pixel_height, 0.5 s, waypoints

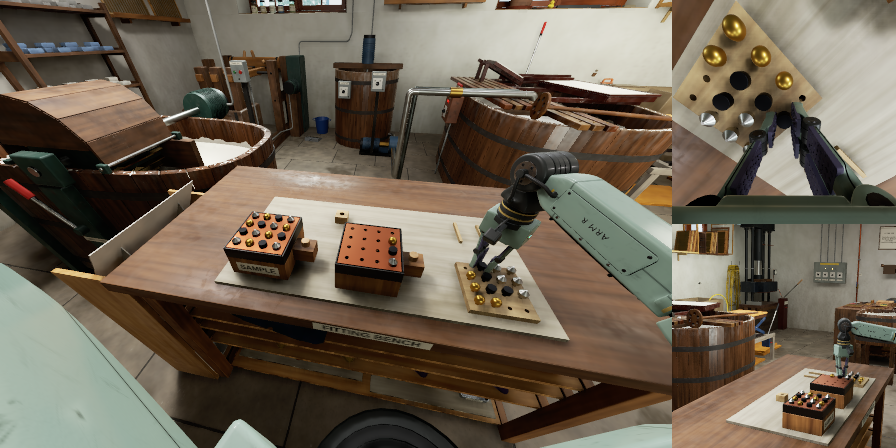R 369 430 367, 0 100 0, -57 0 82, 18. Base. Camera 486, 0 64 77, 100 0 0

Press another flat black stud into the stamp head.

R488253087500500500482 B500500500
